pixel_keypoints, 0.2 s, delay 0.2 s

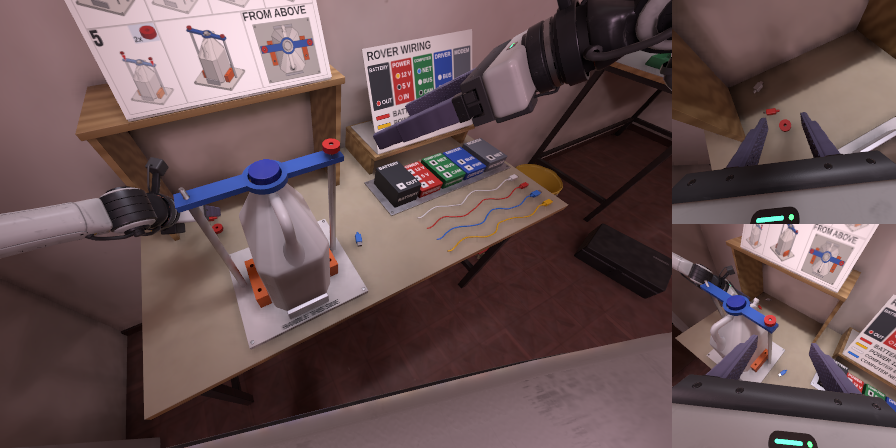R 99 -154 387, -62 6 78, 58 -64 51, 94. L -348 -29 662, -7 -3 100, 99 -8 6, 60. Base. Head -11 52. Camera 613, 0 -62 -78

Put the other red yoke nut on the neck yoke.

R648290500 L347501551385495542356499542 B500500500
